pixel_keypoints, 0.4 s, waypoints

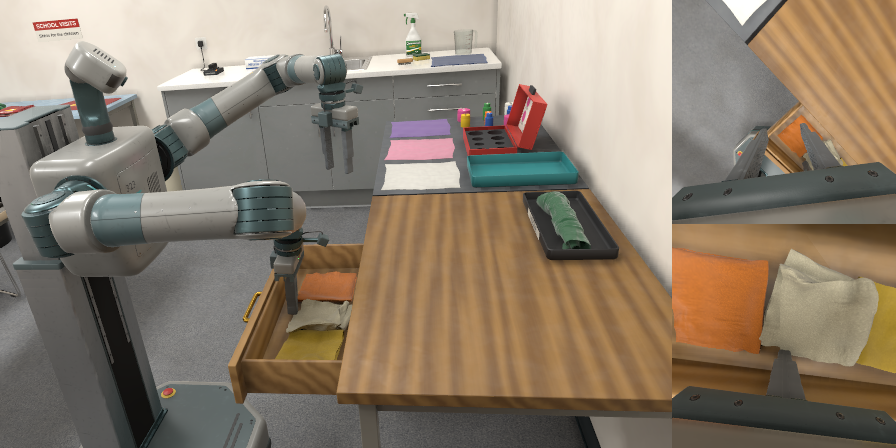R -110 216 1415, 2 91 42, -14 42 -90, 0. L 8 -157 1512, 9 90 42, 73 23 -64, 60. Base. Camera 1497, -9 -90 -42

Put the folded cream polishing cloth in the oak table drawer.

R454561508458619508456626508 L498349500 B500500500
